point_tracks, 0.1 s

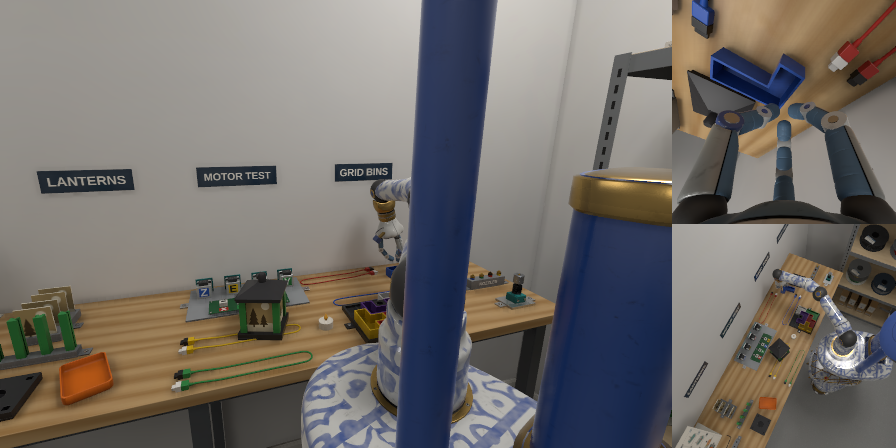R 213 116 1189, 25 90 35, -40 -23 89, 12, tips 0 -14 146, 12 7 147, -12 7 146. Base. Camera 478, 0 -97 -25
0: (388.1, 225.2, 1.147)
1: (397.2, 257.0, 1.174)
2: (392.2, 254.1, 1.203)
3: (0.000, -0.014, 0.146)
4: (0.012, 0.007, 0.147)
5: (-0.012, 0.007, 0.146)
base: (0.000, 0.000, 0.000)

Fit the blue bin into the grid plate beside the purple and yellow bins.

0: (387.9, 225.8, 1.149)
1: (397.4, 257.3, 1.177)
2: (392.3, 254.4, 1.206)
3: (0.000, -0.014, 0.147)
